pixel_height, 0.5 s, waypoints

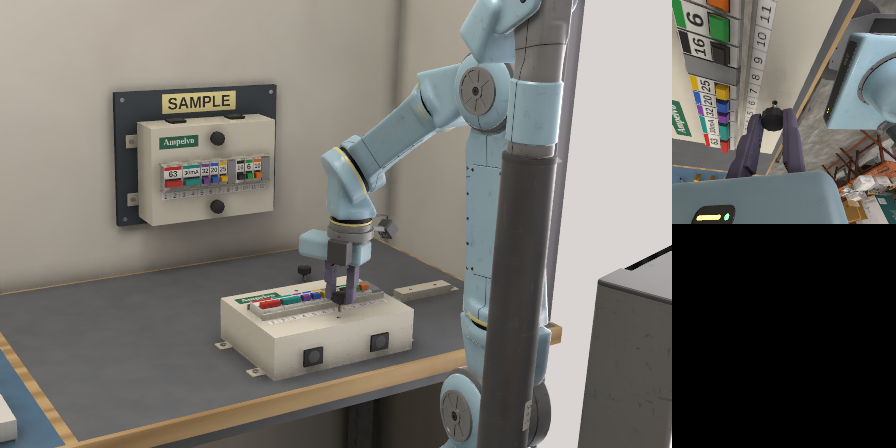R 37 512 1359, 0 100 0, 88 0 -47, 23. Base. Camera 621, 1 28 96, 100 -4 0

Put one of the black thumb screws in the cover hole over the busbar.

R346300098500500500490 B500500500
